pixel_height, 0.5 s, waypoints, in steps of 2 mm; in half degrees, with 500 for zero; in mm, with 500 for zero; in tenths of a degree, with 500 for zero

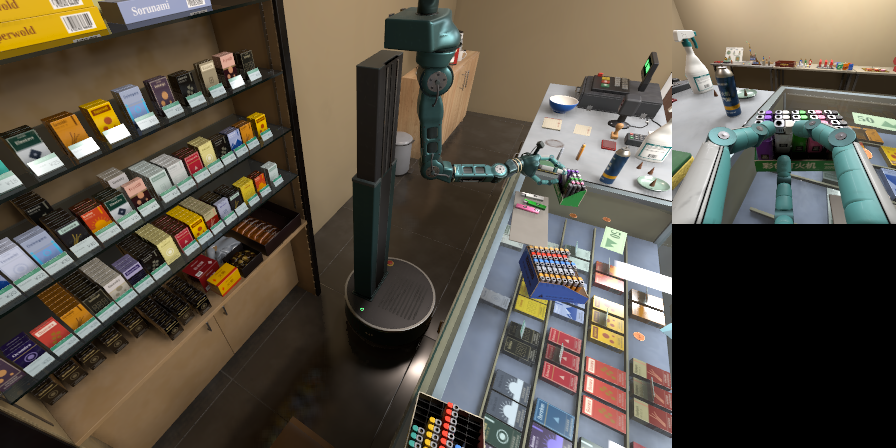R 847 740 1080, 94 15 -30, -33 49 -81, 37, tips 0 -20 152, 17 10 152, -35 20 152. Base. Camera 1826, -3 67 74, 100 5 0

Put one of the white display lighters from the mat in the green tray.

R561171543503499513485t500507497i491495496m500500500
